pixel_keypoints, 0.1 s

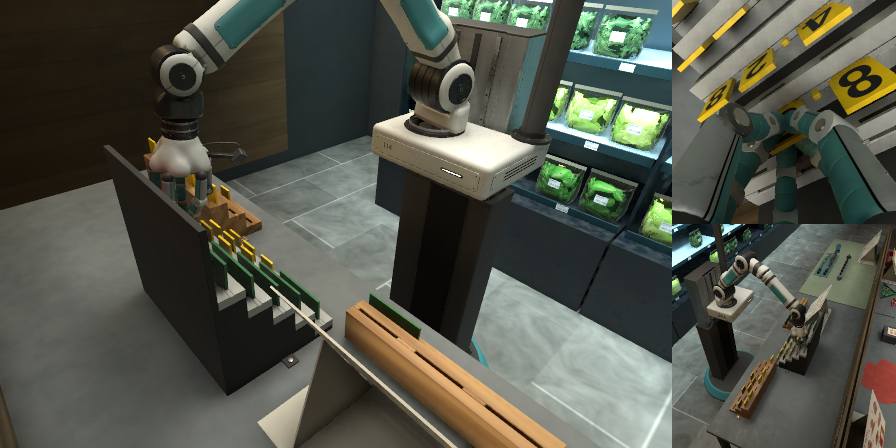R -280 -20 798, -12 87 47, -73 25 -64, 13, tips 0 -11 145, 10 -3 147, 8 14 147, -7 14 147, -9 -3 149. Base. Camera 627, 3 -84 -55

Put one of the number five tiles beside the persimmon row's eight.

R345390501354481495343485505t500502499i496505497m498494497r502494497l504507497
